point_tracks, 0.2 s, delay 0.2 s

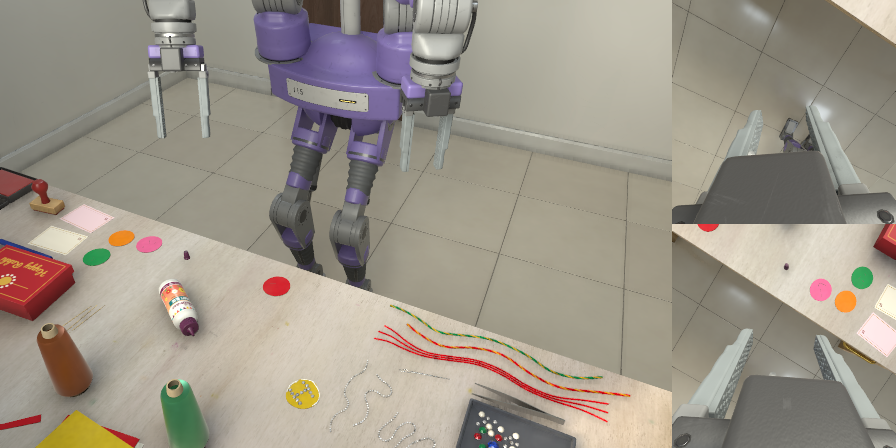R -260 -159 890, 0 95 31, -100 2 -4, 63. L 137 -99 833, -1 79 61, -99 8 -12, 44. Camera 598, 1 -79 -61
0: (175.9, 55.7, 0.852)
1: (207.3, 129.4, 0.891)
2: (158.1, 129.8, 0.888)
10: (429.9, 89.7, 0.759)
11: (401.3, 162.2, 0.829)
12: (440.1, 159.4, 0.837)

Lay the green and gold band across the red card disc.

0: (159.2, 86.5, 0.855)
1: (190.9, 158.6, 0.882)
2: (142.9, 161.7, 0.863)
10: (426.3, 127.5, 0.732)
11: (403.1, 201.7, 0.797)
12: (431.1, 193.8, 0.814)
